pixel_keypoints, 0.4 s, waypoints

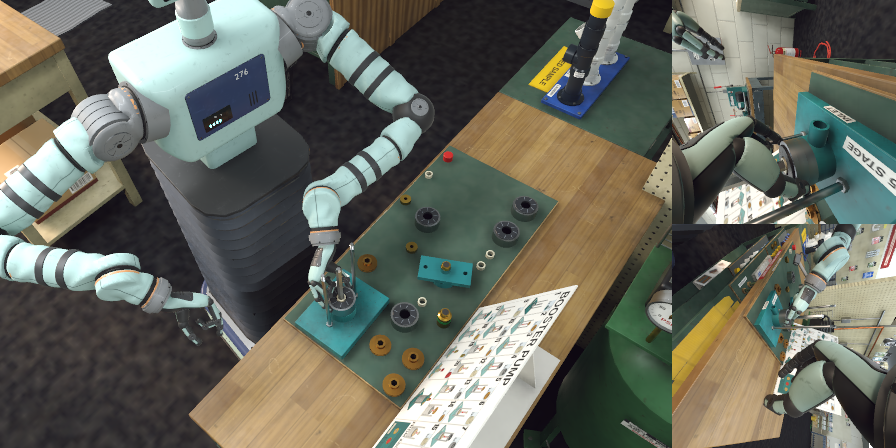R -241 210 1081, 29 89 34, 90 -37 21, 17, tips 12 19 104, 13 60 106, 5 36 62. L 6 152 1205, 58 75 31, 62 -65 43, 35, tips 13 -7 105, 13 -72 106, 5 -38 53. Base. Camera 1144, -5 -59 -80

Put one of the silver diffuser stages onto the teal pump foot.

R348582500358673498385655502t500488500i500512500m500500500 L468543500511590501492621499t500504500i500497500m500500500 B500500500
